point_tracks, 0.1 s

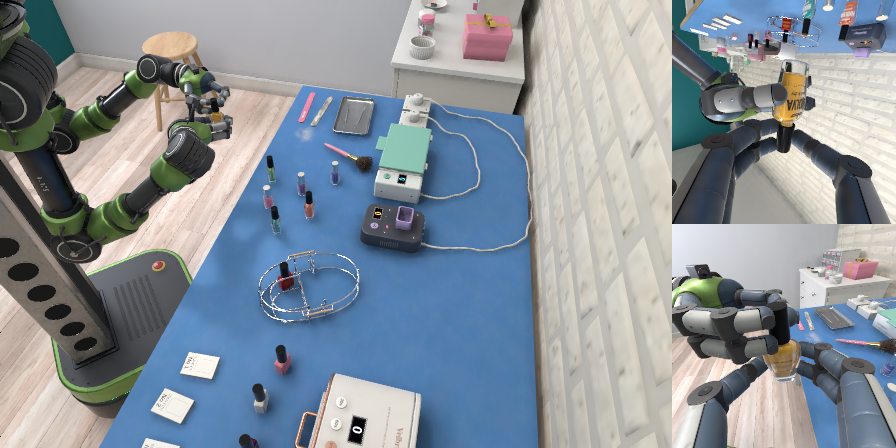R -290 -250 1105, 30 -43 85, 95 24 -22, 25, tips 0 -23 145, 12 21 146, -12 18 146. L -293 -286 1078, 51 63 -58, 86 -34 38, 11, tips 0 15 144, 12 -13 145, -12 -13 145. Camera 1609, 0 -67 -74
0: (188.1, 133.8, 1.003)
1: (208.3, 119.2, 1.110)
2: (224.8, 122.7, 1.101)
3: (0.000, -0.023, 0.145)
4: (0.012, 0.021, 0.146)
5: (-0.012, 0.018, 0.146)
10: (195.5, 80.6, 1.148)
11: (218.5, 101.5, 1.084)
12: (205.9, 104.6, 1.072)
13: (0.000, 0.015, 0.144)
14: (0.012, -0.013, 0.145)
15: (-0.012, -0.013, 0.145)

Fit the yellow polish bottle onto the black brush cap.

0: (188.4, 133.7, 1.003)
1: (211.2, 119.7, 1.109)
2: (222.4, 122.1, 1.102)
3: (0.000, 0.004, 0.133)
4: (0.012, 0.000, 0.138)
5: (-0.012, -0.001, 0.138)
10: (196.7, 83.8, 1.154)
11: (216.8, 102.8, 1.083)
12: (208.8, 105.1, 1.076)
13: (0.000, -0.005, 0.135)
14: (0.012, 0.005, 0.137)
15: (-0.012, 0.004, 0.137)
